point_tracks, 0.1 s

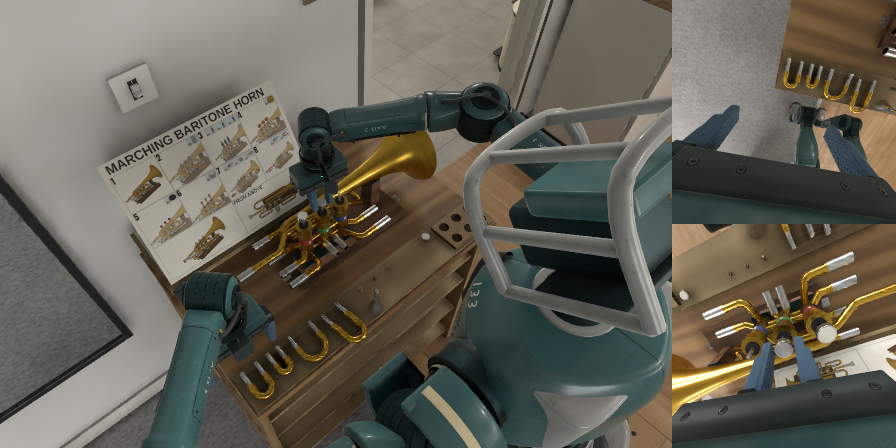R -32 -49 1076, 4 60 80, -85 44 -30, 26. L -160 220 831, 3 60 80, 77 -53 36, 110. Base. Camera 1037, -3 -60 -80
0: (316.8, 161.5, 0.980)
1: (329.5, 195.8, 1.083)
2: (311.2, 205.0, 1.069)
10: (224.6, 323.3, 0.735)
11: (271.2, 330.9, 0.855)
12: (206.0, 379.3, 0.807)
base: (0.000, 0.000, 0.000)

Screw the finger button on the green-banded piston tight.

0: (316.9, 161.5, 0.980)
1: (325.5, 193.0, 1.088)
2: (315.1, 207.8, 1.064)
